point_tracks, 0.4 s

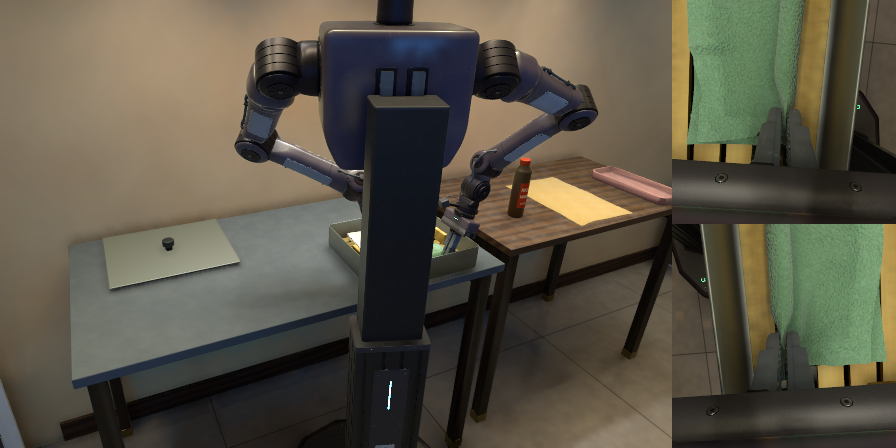R 337 83 1546, -33 90 29, -43 -41 80, 5. L 164 115 1471, 29 78 55, 43 41 -80, 5. Base. Camera 1630, 2 -89 -45
0: (462.4, 214.7, 1.511)
1: (448.9, 252.4, 1.536)
2: (444.0, 248.7, 1.556)
10: (382.0, 230.7, 1.405)
11: (394.1, 264.9, 1.462)
12: (389.7, 260.9, 1.481)
base: (0.000, 0.000, 0.000)

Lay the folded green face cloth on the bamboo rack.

0: (463.6, 215.5, 1.508)
1: (452.5, 255.1, 1.523)
2: (442.8, 247.8, 1.562)
10: (382.8, 232.1, 1.402)
11: (397.1, 268.4, 1.449)
12: (388.2, 260.4, 1.488)
